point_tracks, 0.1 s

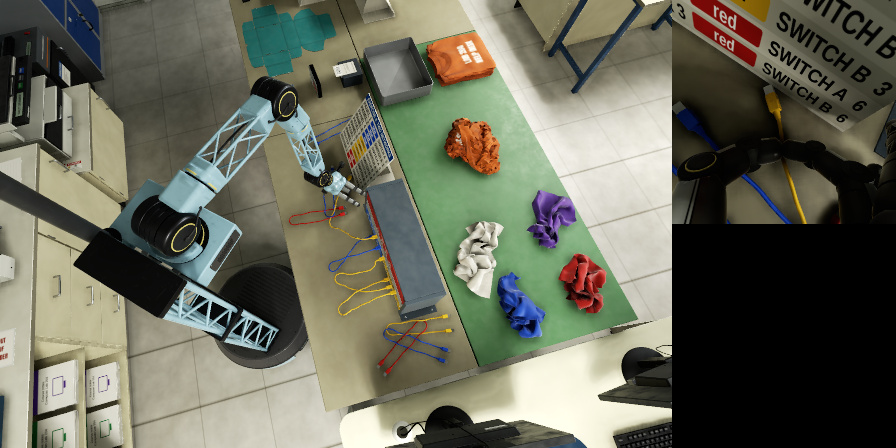R 41 -185 1838, 44 7 89, 70 60 -39, 0, tips 0 -13 159, 30 118 162, 0 6 161, -30 113 166. Camera 1659, -5 -37 -93
0: (332.3, 180.8, 1.730)
1: (341.9, 183.8, 1.841)
2: (344.8, 186.1, 1.834)
3: (0.000, -0.013, 0.159)
4: (0.030, 0.118, 0.162)
5: (0.000, 0.006, 0.161)
6: (-0.030, 0.113, 0.166)

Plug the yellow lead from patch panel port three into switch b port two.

3: (0.000, 0.005, 0.147)
4: (0.030, 0.110, 0.168)
5: (0.000, -0.021, 0.140)
6: (-0.030, 0.109, 0.168)
